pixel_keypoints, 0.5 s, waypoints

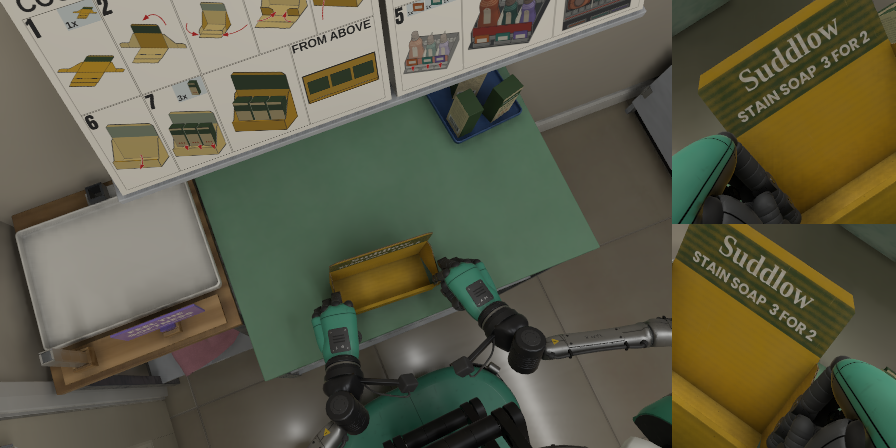R 191 102 1081, -30 -7 95, -41 -89 -19, 0, tips 21 44 81, 17 46 124, 6 43 74, -10 40 66, -23 39 59. L 20 155 1072, 4 -20 98, 20 96 19, 0, tips 21 -44 80, 17 -47 124, 6 -44 74, -10 -40 66, -23 -39 60. Base. Camera 1134, 0 -26 -97

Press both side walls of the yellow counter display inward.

R628602506598589506594575505t500500500i500501501m500500500r500500501l500500500 L508658501511629501509614501t500500500i500499500m500500500r500500500l500501500 B500500500
